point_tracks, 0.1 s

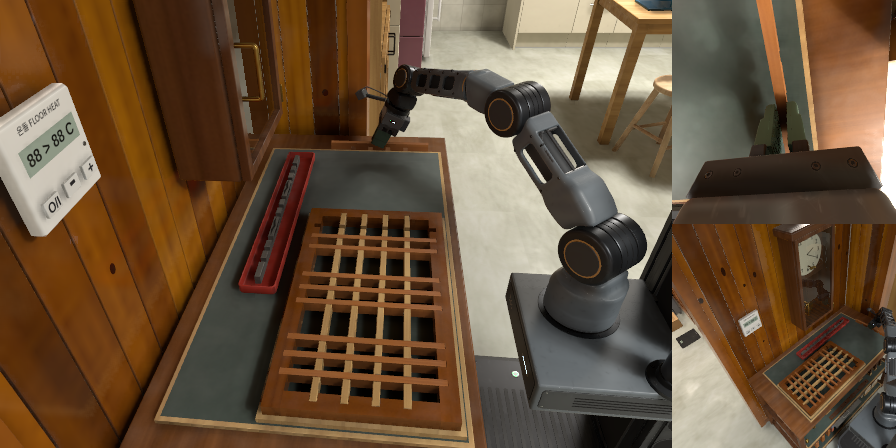R 119 -232 1360, -38 70 60, 12 -60 79, 11. Camera 1488, -3 -80 -61
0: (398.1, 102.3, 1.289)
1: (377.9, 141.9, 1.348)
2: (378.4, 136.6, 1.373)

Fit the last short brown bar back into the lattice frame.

0: (398.3, 99.1, 1.283)
1: (378.0, 138.0, 1.347)
2: (378.4, 134.6, 1.363)
